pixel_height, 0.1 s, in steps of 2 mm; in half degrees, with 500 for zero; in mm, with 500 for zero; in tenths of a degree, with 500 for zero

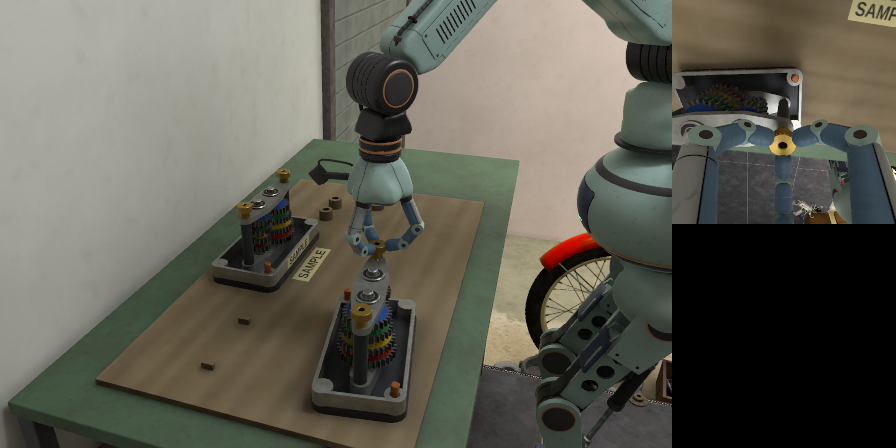R 60 438 779, 0 100 0, 67 0 74, 21, tips 0 -19 131, 16 8 131, -16 8 131. Base. Camera 1353, 0 45 89, 100 1 0

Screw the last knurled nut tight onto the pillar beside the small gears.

R376250456500511500485t500509495i489493492m508493496 B500500500
